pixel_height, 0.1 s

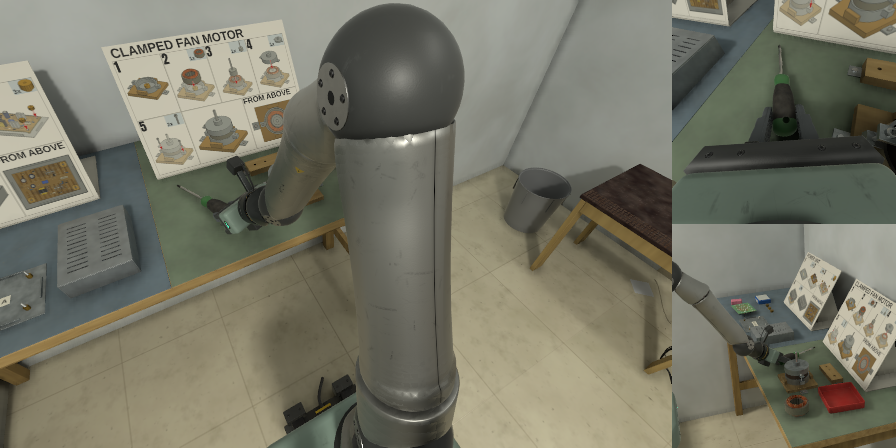R -242 521 515, -67 57 48, 58 0 81, 32. Base. Camera 540, 0 74 67, 100 0 0

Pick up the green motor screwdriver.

R228205028497492495495 B500500500
